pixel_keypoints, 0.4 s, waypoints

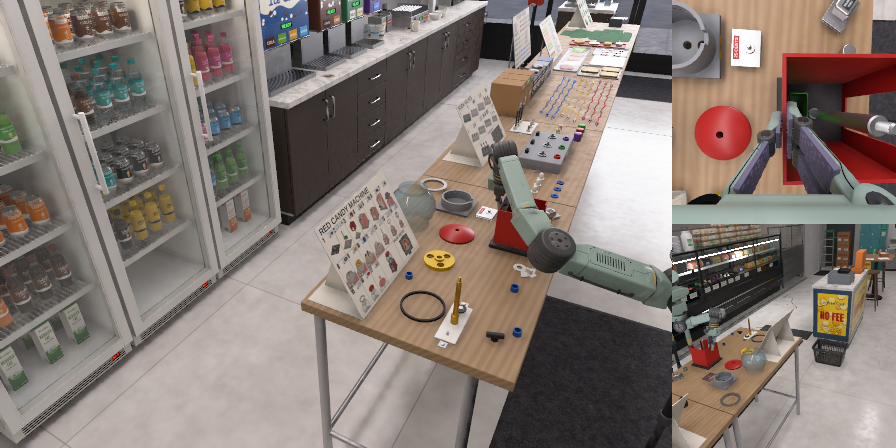R 570 -61 1696, 23 64 73, 86 22 -46, 4. Base. Camera 998, -3 -85 -53

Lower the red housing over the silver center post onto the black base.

R665435501662472499666473502 B500500500
